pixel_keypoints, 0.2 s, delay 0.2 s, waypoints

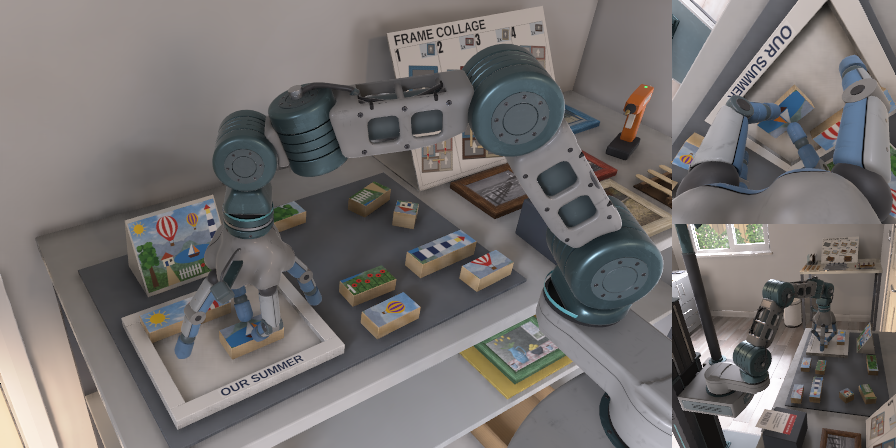R -113 130 848, -5 81 58, -55 -51 66, 20, tips 0 -20 156, 97 0 156, 0 19 156, -97 0 156. Camera 655, 5 -81 -58

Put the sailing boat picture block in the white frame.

R413536499427663489405619508t500486501i520500488m500514501r478500486
